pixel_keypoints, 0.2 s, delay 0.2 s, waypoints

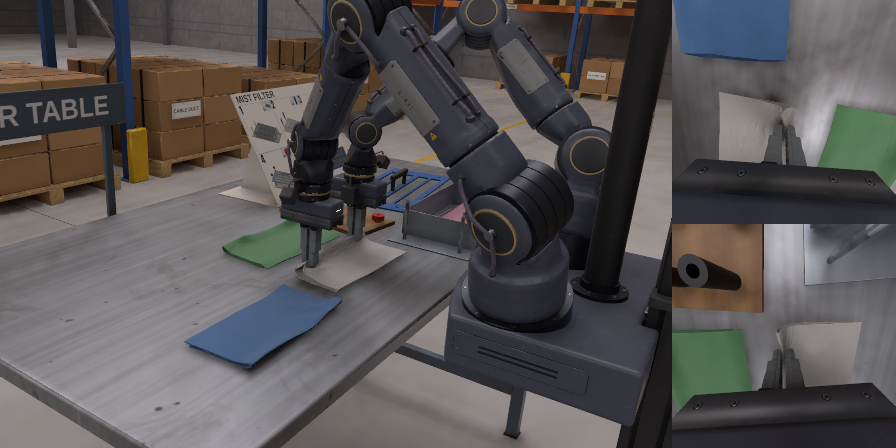R 41 21 1338, -5 94 33, 85 22 -48, 5. L -49 64 1199, -5 94 32, -85 -21 49, 5. Base. Camera 491, 5 -94 -33

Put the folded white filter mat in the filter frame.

R528410487520492486528495489 L482436484475526485484529487 B500501500
